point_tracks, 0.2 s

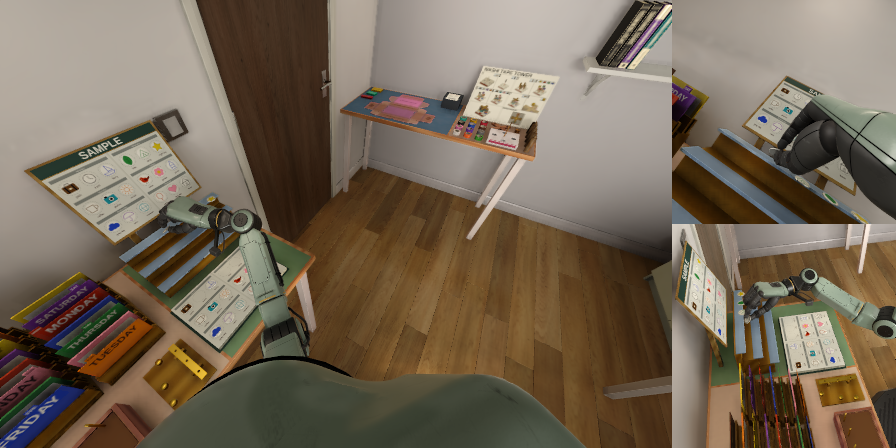R -516 8 725, -79 33 51, -59 -65 -49, 0, tips 19 45 148, 22 69 150, 8 52 90, -13 48 80. Base. Camera 722, 0 -66 -75
0: (186.0, 211.6, 0.664)
1: (170.9, 227.5, 0.730)
2: (164.9, 223.3, 0.720)
3: (0.019, 0.045, 0.148)
4: (0.022, 0.069, 0.150)
5: (0.008, 0.052, 0.090)
6: (-0.013, 0.048, 0.080)
base: (0.000, 0.000, 0.000)

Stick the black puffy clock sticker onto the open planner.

0: (183.8, 223.9, 0.640)
1: (172.9, 240.9, 0.714)
2: (166.6, 237.0, 0.705)
5: (0.008, 0.053, 0.090)
